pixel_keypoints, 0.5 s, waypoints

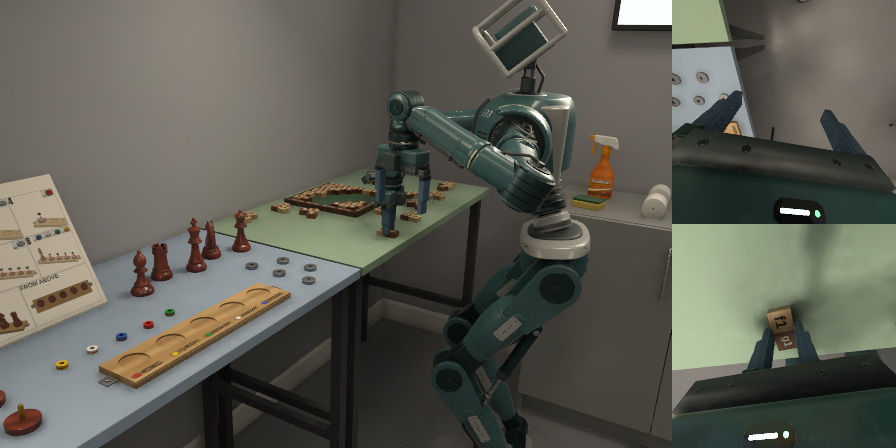R 152 13 1745, -2 95 31, 46 -27 85, 28. L 141 -48 1316, -2 95 30, 67 24 -70, 110. Base. Camera 1373, 2 -95 -31

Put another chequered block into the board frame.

R553434503549496505553492500 L566385500586476500542457500 B500500500
